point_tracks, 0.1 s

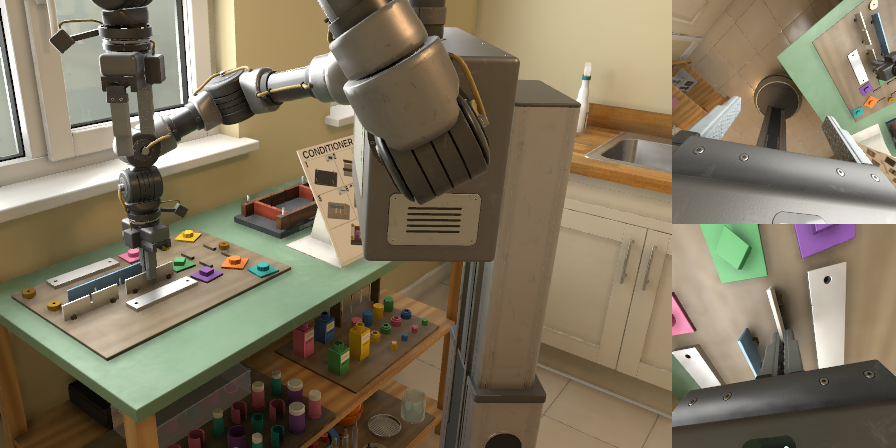R -415 109 1421, -3 92 38, 78 26 -57, 3. L -286 -127 917, -2 92 38, -2 -38 92, 110. Base. Camera 693, 2 -92 -38
0: (143.9, 222.1, 1.375)
1: (145.4, 270.4, 1.428)
2: (151.8, 273.6, 1.414)
10: (127.1, 48.8, 0.871)
11: (147.0, 123.8, 0.977)
12: (122.9, 147.1, 0.857)
base: (0.000, 0.000, 0.000)

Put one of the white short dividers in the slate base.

0: (143.7, 220.0, 1.374)
1: (145.6, 268.7, 1.425)
2: (151.1, 271.4, 1.413)
10: (127.1, 48.7, 0.871)
11: (147.0, 123.8, 0.977)
12: (122.9, 147.1, 0.857)
